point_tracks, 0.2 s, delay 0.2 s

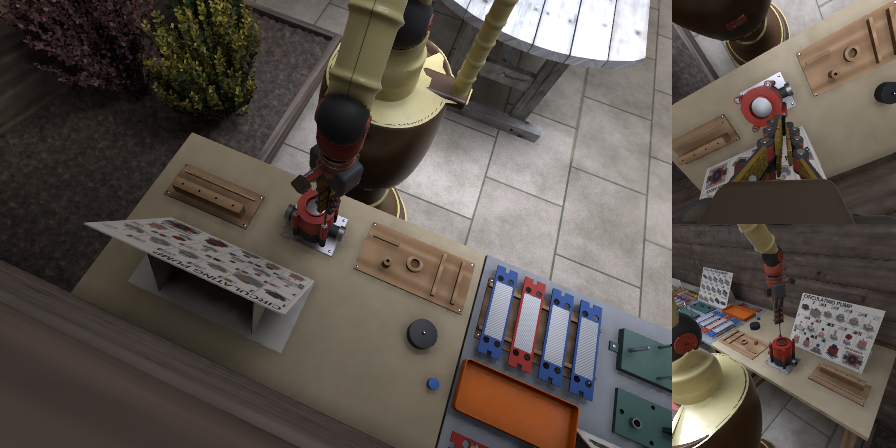R -15 -40 824, -9 43 90, 68 69 -26, 4. Base. Camera 1756, 8 -42 -91
0: (332.9, 174.3, 0.716)
1: (324.3, 200.7, 0.827)
2: (331.7, 208.2, 0.821)
base: (0.000, 0.000, 0.000)

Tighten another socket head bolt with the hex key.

0: (333.0, 175.8, 0.720)
1: (324.9, 202.5, 0.831)
2: (331.3, 208.6, 0.826)
